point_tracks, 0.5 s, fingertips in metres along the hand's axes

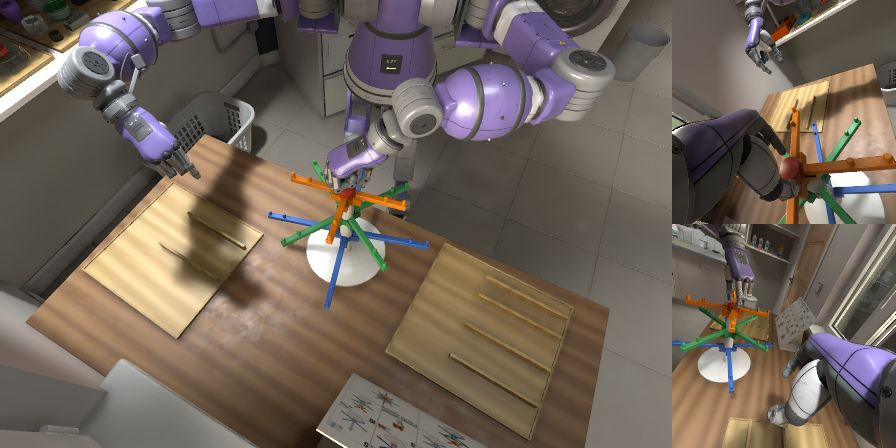R -296 -117 774, 26 43 86, 63 60 -49, 29, tips 15 16 125, 15 77 125, 6 43 74, -10 40 66. L 23 -79 770, 1 52 86, 99 -12 6, 24, tips 15 -19 124, 15 -74 125, 6 -43 74, -10 -40 66. Base. Camera 918, -1 -51 -86
0: (146.4, 126.0, 0.670)
1: (182.1, 158.3, 0.786)
2: (192.8, 171.2, 0.762)
3 thumb: (0.015, 0.016, 0.125)
4 index: (0.015, 0.077, 0.125)
5 middle: (0.006, 0.043, 0.074)
6 ring: (-0.010, 0.040, 0.066)
10: (347.5, 141.2, 0.667)
11: (357.7, 181.9, 0.771)
12: (335.6, 184.5, 0.769)
13 thumb: (0.015, -0.019, 0.124)
14 index: (0.015, -0.074, 0.125)
15 middle: (0.006, -0.043, 0.074)
16 ring: (-0.010, -0.040, 0.066)
base: (0.000, 0.000, 0.000)

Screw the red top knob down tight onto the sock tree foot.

0: (146.4, 126.1, 0.671)
1: (182.0, 158.4, 0.786)
2: (192.7, 171.3, 0.762)
5 middle: (0.006, 0.044, 0.074)
6 ring: (-0.010, 0.040, 0.067)
10: (347.4, 141.2, 0.666)
11: (350.8, 175.0, 0.780)
12: (342.0, 191.2, 0.759)
